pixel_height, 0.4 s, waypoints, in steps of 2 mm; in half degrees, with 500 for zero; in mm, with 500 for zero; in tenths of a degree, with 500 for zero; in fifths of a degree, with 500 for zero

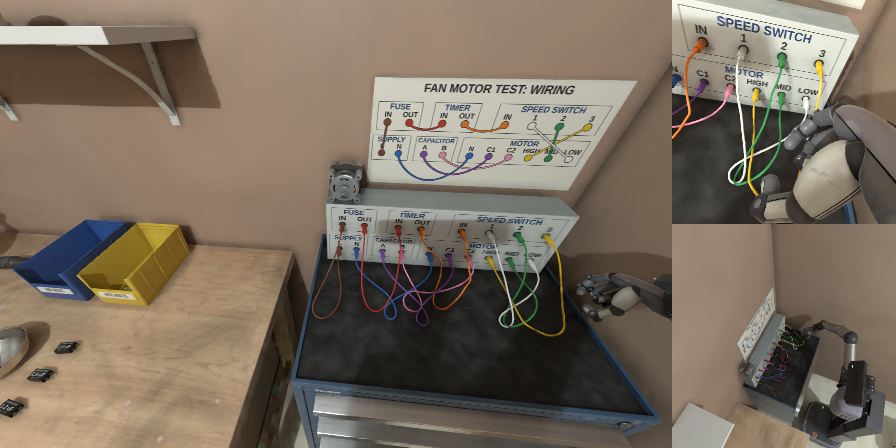R 447 403 283, -54 82 18, 45 10 89, 18, tips 14 18 91, 14 61 91, 5 36 62, -8 34 55. Base. Head 6 38. Camera 1530, 0 61 79, 100 0 0

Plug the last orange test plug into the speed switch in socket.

R591300576500500500501t500500500i500501500m500500500r500500499 B500500500 E496500
